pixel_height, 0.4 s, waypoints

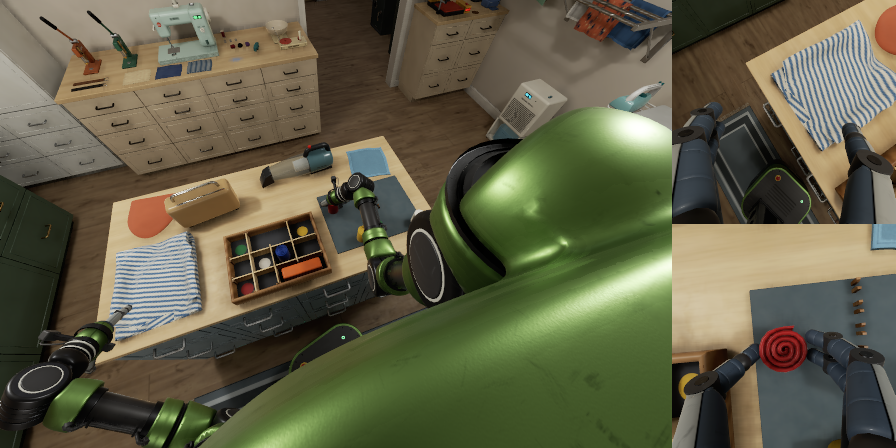R -11 858 596, -14 91 40, 95 0 32, 47, tips 0 -32 146, 12 32 147, -12 32 147. L -602 688 47, -48 86 15, 29 -1 96, 126, tips 0 75 145, 12 -74 147, -12 -74 147. Base. Head -34 60. Camera 933, 0 87 49, 100 0 0

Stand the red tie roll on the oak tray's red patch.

R332201083500500500483t500513497i500490498m500490498 L106336245500501500500 B500500500 E500500
